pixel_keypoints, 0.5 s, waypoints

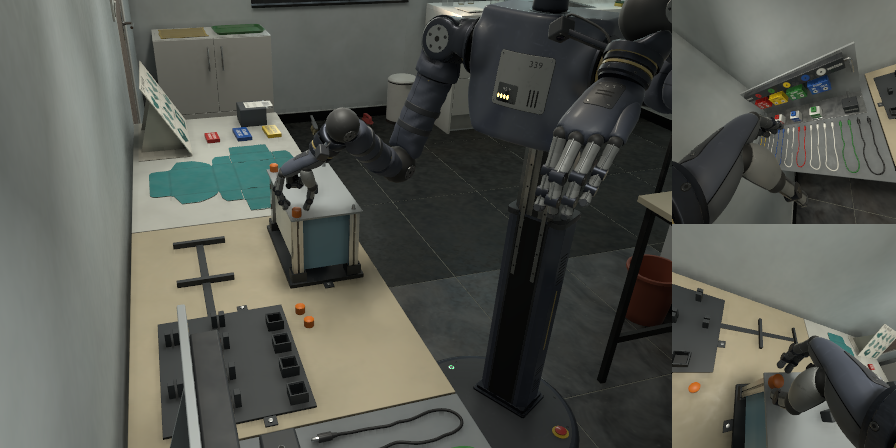R -92 -46 1373, -1 88 48, -97 -12 21, 32, tips 15 23 124, 24 71 125, 6 71 125, -10 40 65, -22 40 58. L 288 -44 738, -1 88 48, 70 -34 63, 96, tips 15 12 123, 21 -106 124, 4 -106 125, -13 -107 122, -28 -104 102. Base. Camera 1638, 1 -88 -48

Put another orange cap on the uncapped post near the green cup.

R462410460476485465450484459t500500500i500500500m500500500r500500500l500499502 L749305500 B500500500
